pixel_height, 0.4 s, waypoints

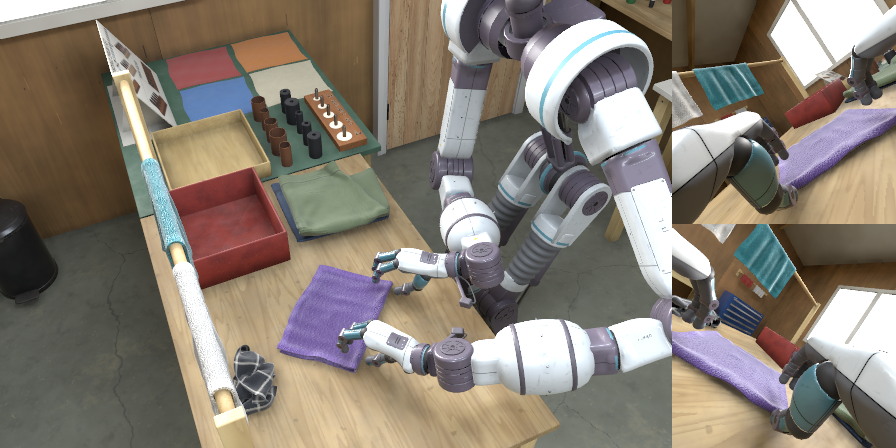R 85 1176 965, -54 83 18, -78 -56 27, 44, tips 21 26 153, 30 90 155, 6 91 154. L 8 1176 766, -50 83 25, 75 56 -36, 45, tips 21 -25 153, 30 -91 154, 6 -91 155. Base. Camera 1221, -3 71 71, 100 4 0

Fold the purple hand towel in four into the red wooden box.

R392271084497489490502t500499500i500501500m500501500 L369341082497493489502t500501500i500499500m500499500 B500500500
